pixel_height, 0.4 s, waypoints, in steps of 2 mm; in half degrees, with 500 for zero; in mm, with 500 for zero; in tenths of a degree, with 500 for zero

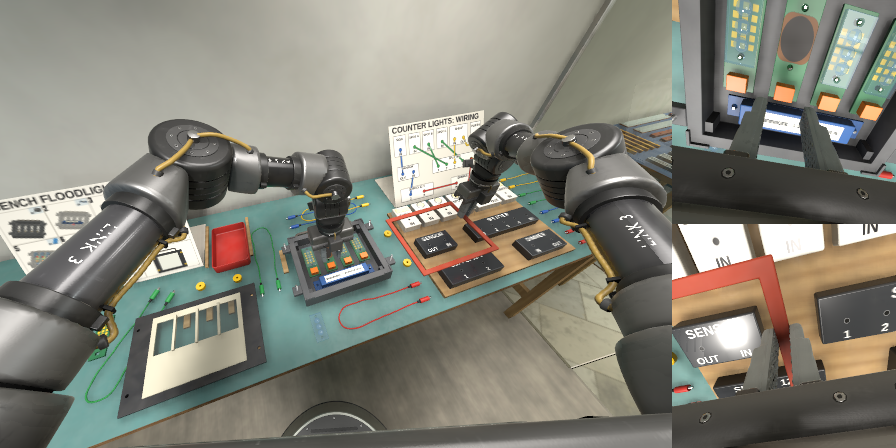R 413 557 557, 0 100 0, 94 0 35, 13. L -14 579 407, 0 100 0, 94 0 34, 33. Base. Camera 1531, 0 74 67, 100 0 0

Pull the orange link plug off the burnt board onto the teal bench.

R463212487500500500487 L331263452 B500500500
